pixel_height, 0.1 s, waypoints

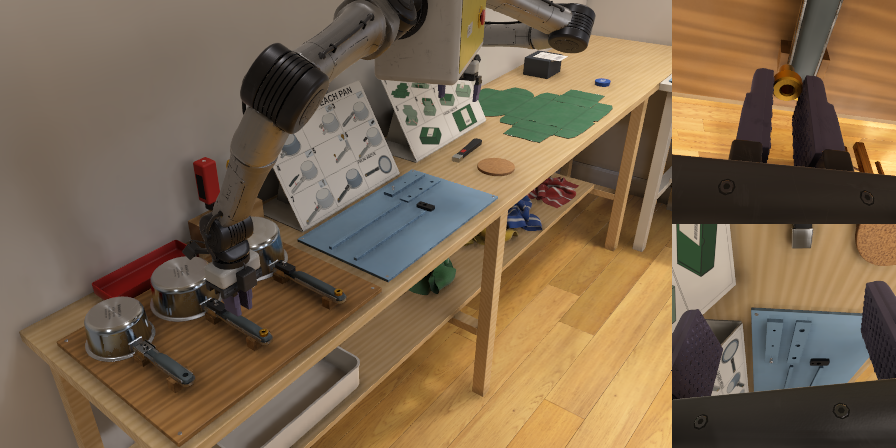R 341 683 1887, -6 99 -13, 91 0 -42, 94. L -222 761 997, 0 100 0, 66 0 75, 17. Base. Camera 865, -2 51 86, 100 4 0

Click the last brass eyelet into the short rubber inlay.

R458094182500501500500 L199332106500500500483 B500500500
